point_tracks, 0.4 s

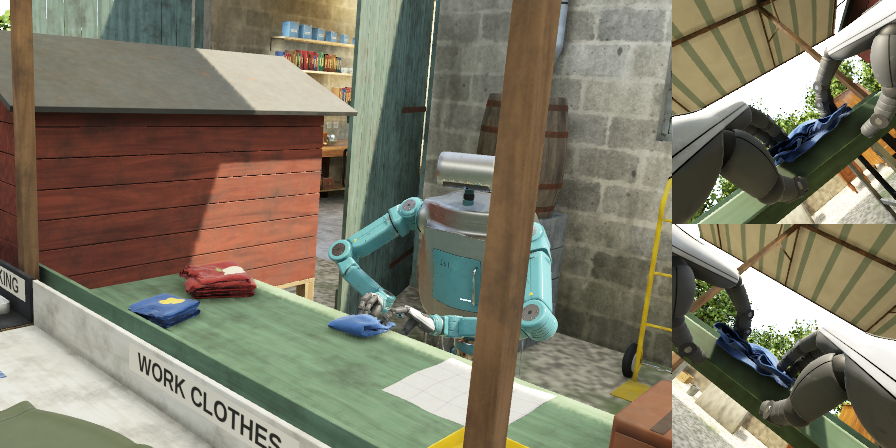R 91 300 2125, -35 60 -72, -13 -79 -59, 42, tips 15 20 124, 21 76 125, 4 77 125. L 158 319 2059, -85 46 -25, 36 86 37, 42, tips 15 -20 124, 21 -76 125, 4 -77 125. Base. Camera 718, 6 -98 -20
0: (376.3, 293.3, 2.211)
1: (365.4, 326.2, 2.143)
2: (363.2, 312.0, 2.106)
3: (0.015, 0.020, 0.124)
4: (0.021, 0.076, 0.125)
5: (0.004, 0.077, 0.125)
10: (419.8, 309.0, 2.089)
11: (390.6, 336.8, 2.070)
12: (383.8, 320.5, 2.047)
13: (0.015, -0.020, 0.124)
14: (0.021, -0.076, 0.125)
15: (0.004, -0.077, 0.125)
base: (0.000, 0.000, 0.000)

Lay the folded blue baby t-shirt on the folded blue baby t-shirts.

0: (377.4, 294.8, 2.218)
1: (366.0, 325.3, 2.142)
2: (364.6, 312.4, 2.112)
3: (0.015, 0.021, 0.124)
4: (0.021, 0.073, 0.125)
5: (0.004, 0.073, 0.125)
10: (421.2, 311.0, 2.092)
11: (390.4, 335.9, 2.070)
12: (385.4, 321.1, 2.051)
13: (0.015, -0.020, 0.125)
14: (0.021, -0.073, 0.125)
15: (0.004, -0.073, 0.126)
